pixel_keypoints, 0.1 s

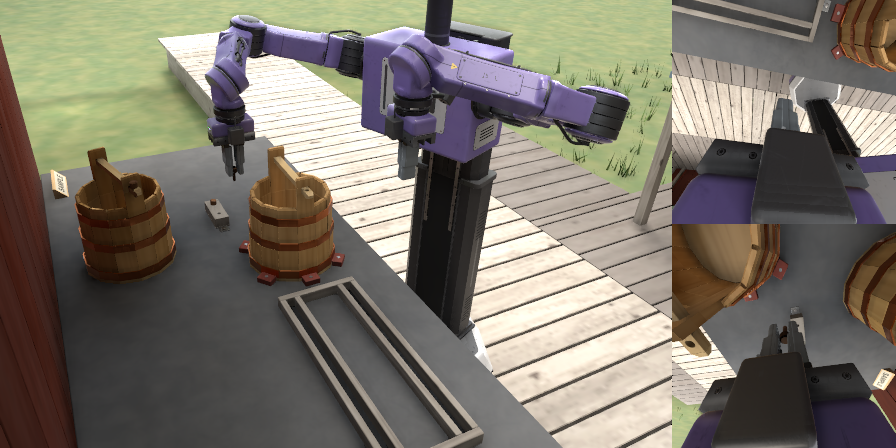R -235 -128 1362, -2 85 53, -90 22 -38, 14. L 135 -99 1121, -1 85 52, -44 -47 76, 0. Base. Camera 1595, 1 -85 -52

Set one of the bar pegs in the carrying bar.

R405317459412394459404396463 L574332500566418500572424500 B500500500
